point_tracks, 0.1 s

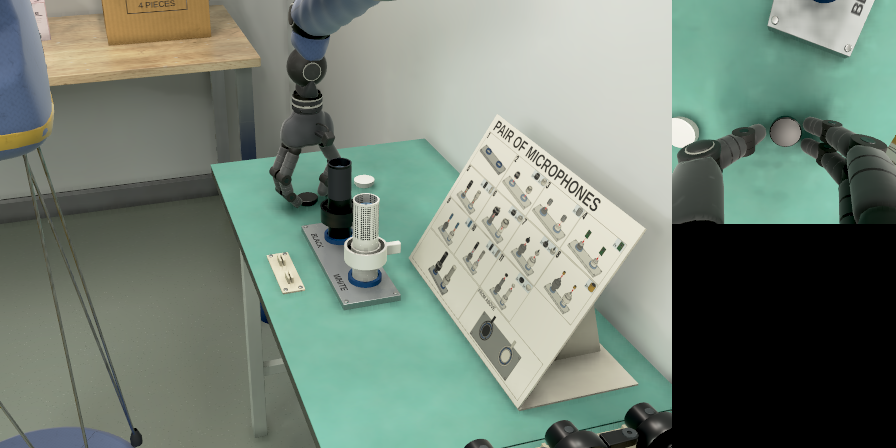R -57 -68 1684, -1 88 48, -86 24 -45, 47, tips 0 -35 177, 15 34 178, -15 34 178. Base. Camera 1576, 0 -88 -48
0: (306.6, 135.4, 1.626)
1: (321.3, 186.2, 1.699)
2: (292.7, 193.5, 1.668)
3: (0.000, -0.035, 0.177)
4: (0.015, 0.034, 0.178)
5: (-0.015, 0.034, 0.178)
base: (0.000, 0.000, 0.000)

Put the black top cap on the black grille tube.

0: (306.7, 137.1, 1.627)
1: (319.7, 188.2, 1.698)
2: (294.8, 194.7, 1.672)
3: (0.000, -0.030, 0.177)
4: (0.015, 0.029, 0.178)
5: (-0.015, 0.029, 0.178)
